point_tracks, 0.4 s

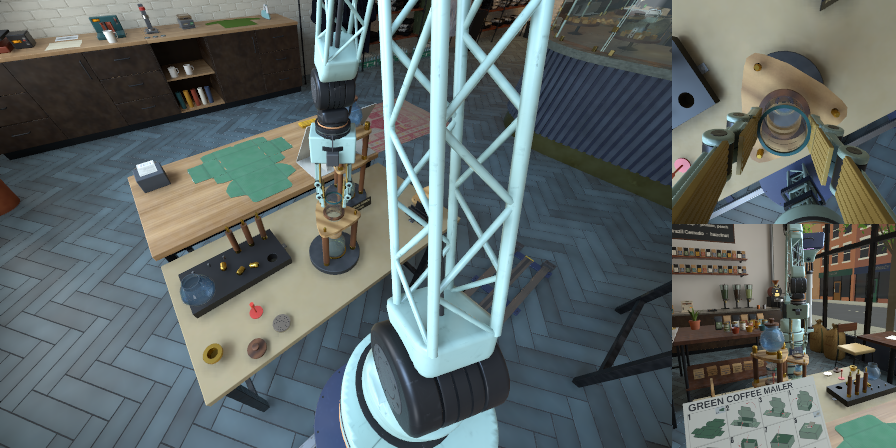R -7 -82 811, 0 66 75, 100 1 -1, 55. Base. Camera 1581, 0 -66 -75
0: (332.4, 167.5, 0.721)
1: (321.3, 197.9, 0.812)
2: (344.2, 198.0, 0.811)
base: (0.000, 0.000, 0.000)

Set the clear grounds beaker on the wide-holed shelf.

0: (332.4, 170.0, 0.727)
1: (322.9, 199.8, 0.818)
2: (342.7, 200.0, 0.817)
